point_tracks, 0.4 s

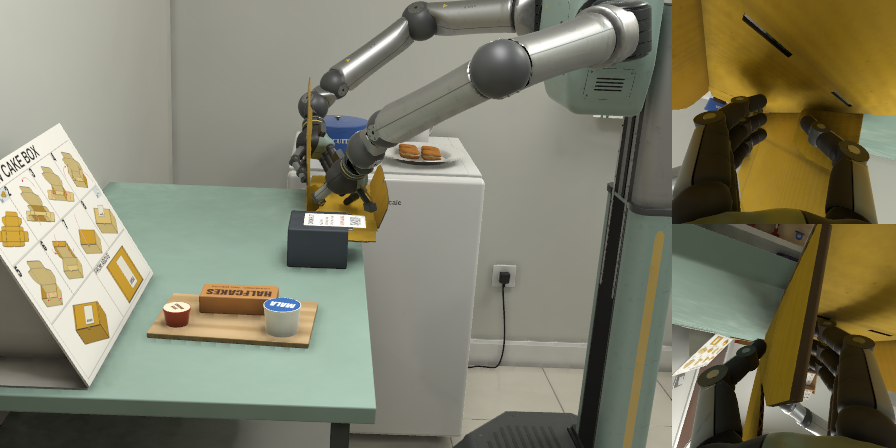R -47 -105 2083, 4 81 -58, 92 19 34, 40, tips 0 -30 145, 23 25 145, 0 28 147, -23 28 147. L -8 -61 1948, -29 37 88, -83 37 -42, 39, tips 0 29 145, 23 -28 147, 0 -28 147, -23 -28 147. Base. Camera 559, 4 -95 -30
0: (313.6, 139.7, 2.153)
1: (303.3, 175.6, 2.073)
2: (326.8, 180.9, 2.093)
3: (0.000, -0.030, 0.145)
4: (0.023, 0.025, 0.145)
5: (0.000, 0.028, 0.147)
6: (-0.023, 0.028, 0.147)
10: (347.8, 172.4, 1.842)
11: (320.3, 200.0, 1.936)
12: (342.4, 190.4, 1.961)
13: (0.000, 0.029, 0.145)
14: (0.023, -0.028, 0.147)
15: (0.000, -0.028, 0.147)
16: (-0.023, -0.028, 0.147)
base: (0.000, 0.000, 0.000)

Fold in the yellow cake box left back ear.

0: (315.0, 148.9, 2.160)
1: (304.7, 185.3, 2.081)
2: (327.7, 190.4, 2.100)
3: (0.000, -0.028, 0.144)
4: (0.023, 0.055, 0.149)
10: (358.7, 163.2, 1.818)
11: (329.6, 192.7, 1.910)
12: (354.0, 181.1, 1.938)
13: (0.000, 0.032, 0.145)
14: (0.023, -0.030, 0.147)
15: (0.000, -0.031, 0.147)
16: (-0.023, -0.031, 0.147)
